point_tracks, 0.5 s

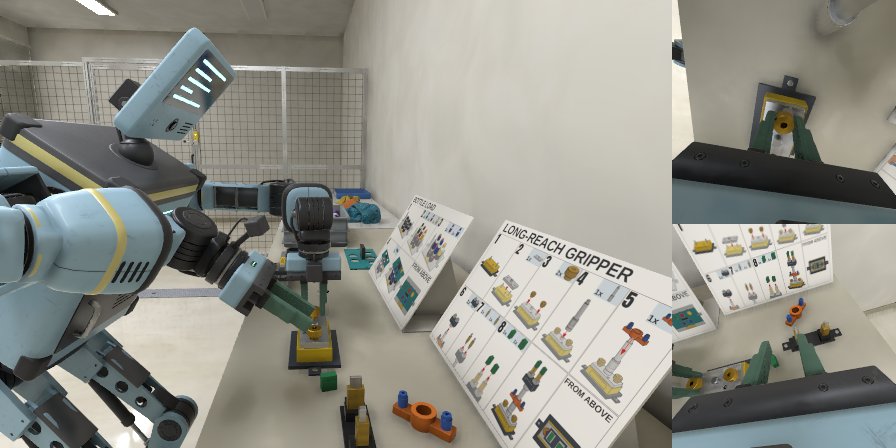R -48 138 566, 82 56 12, 0 20 -98, 36. L -48 183 800, -1 98 19, 100 -1 9, 25. Base. Camera 407, 1 -98 -20
0: (236.1, 270.7, 0.552)
1: (304.7, 306.3, 0.593)
2: (301.6, 322.7, 0.538)
10: (312.8, 254.4, 0.777)
11: (323.3, 308.2, 0.802)
12: (302.2, 308.7, 0.798)
base: (0.000, 0.000, 0.000)

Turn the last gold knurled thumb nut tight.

10: (312.8, 254.5, 0.776)
11: (315.3, 310.1, 0.792)
12: (310.3, 306.8, 0.808)
